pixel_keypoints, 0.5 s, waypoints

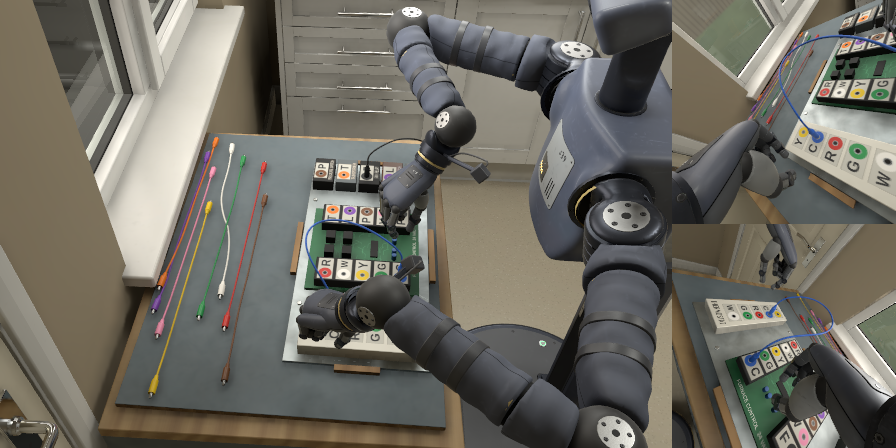R 128 11 1214, 0 70 71, -87 35 -35, 9, tips 15 29 124, 15 64 125, 7 43 74, -10 40 66, -21 39 60. L -8 184 1042, -1 70 72, 77 46 -45, 9, tips 15 -30 124, 15 -64 126, 7 -43 74, -10 -41 66, -22 -39 59. Base. Camera 977, 1 -70 -71

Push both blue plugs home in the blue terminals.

R570437500571503500559511500t500500500i500500500m500500500r500500499l500500500 L494597500522694482468638519t500542499i507460499m498444551r500500500l500500500 B500500500
